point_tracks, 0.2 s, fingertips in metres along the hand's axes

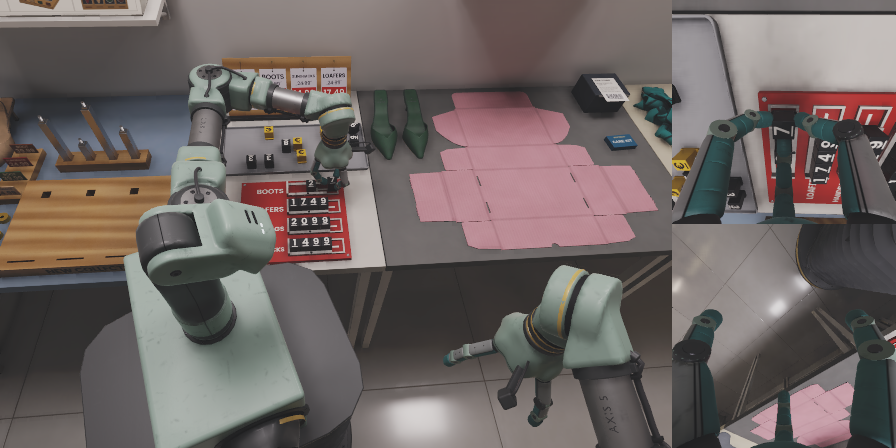R 262 224 659, -4 56 83, -39 -77 50, 142, tips 0 -82 147, 71 41 147, -71 41 147. L -9 -118 1125, -3 55 84, 57 69 -43, 27, tips 0 22 146, 19 -11 146, -18 -10 146. Base. Camera 915, 4 -56 -83
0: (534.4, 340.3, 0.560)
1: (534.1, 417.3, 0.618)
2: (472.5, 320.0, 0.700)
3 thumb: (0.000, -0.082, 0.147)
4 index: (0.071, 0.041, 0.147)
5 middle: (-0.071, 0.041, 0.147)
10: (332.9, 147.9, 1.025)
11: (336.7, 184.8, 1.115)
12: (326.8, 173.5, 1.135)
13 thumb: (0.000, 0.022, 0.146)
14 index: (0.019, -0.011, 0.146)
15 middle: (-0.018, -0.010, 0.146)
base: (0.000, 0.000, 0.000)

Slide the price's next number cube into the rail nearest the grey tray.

0: (534.2, 340.4, 0.560)
1: (533.8, 417.3, 0.618)
2: (472.3, 320.0, 0.700)
10: (332.3, 150.0, 1.031)
11: (334.6, 184.7, 1.124)
12: (327.8, 176.9, 1.138)
13 thumb: (0.000, 0.017, 0.145)
14 index: (0.013, -0.006, 0.143)
15 middle: (-0.014, -0.008, 0.145)
base: (0.000, 0.000, -0.001)
